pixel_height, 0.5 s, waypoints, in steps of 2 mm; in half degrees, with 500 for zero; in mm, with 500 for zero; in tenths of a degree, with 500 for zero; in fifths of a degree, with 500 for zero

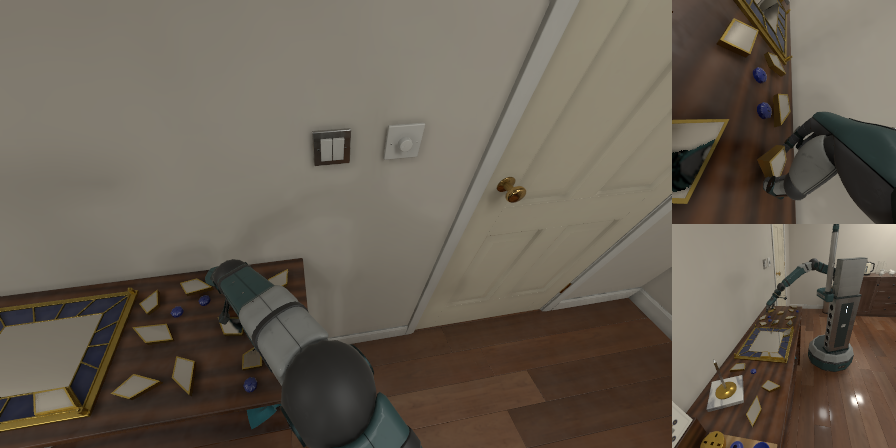R -295 684 416, 14 94 32, -91 0 42, 26, tips 15 18 124, 15 74 125, 6 44 65. Base. Head 57 46. Camera 1514, 0 72 70, 100 0 0

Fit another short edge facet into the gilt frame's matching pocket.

R240296433498501501485t502510498i501489498m500501498 B500500500 E500500
